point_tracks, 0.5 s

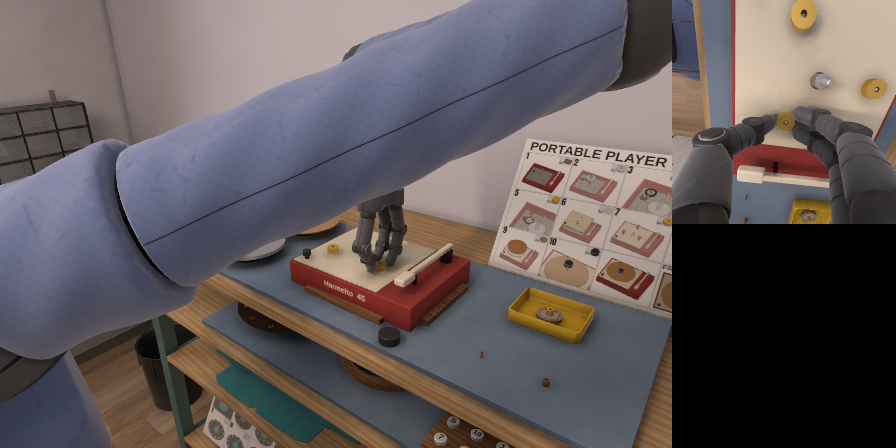R 83 68 912, 3 92 39, 59 -33 74, 22, tips 0 -22 175, 15 21 177, -15 23 178. Base. Camera 506, -3 -92 -39
0: (377.8, 200.3, 0.865)
1: (371.5, 261.6, 0.896)
2: (382.6, 253.5, 0.927)
3: (0.000, -0.022, 0.175)
4: (0.015, 0.021, 0.177)
5: (-0.015, 0.023, 0.178)
base: (0.000, 0.000, 0.000)

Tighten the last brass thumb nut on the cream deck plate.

0: (377.6, 193.8, 0.860)
1: (371.1, 256.2, 0.889)
2: (382.7, 247.4, 0.923)
3: (0.000, -0.025, 0.176)
4: (0.015, 0.023, 0.178)
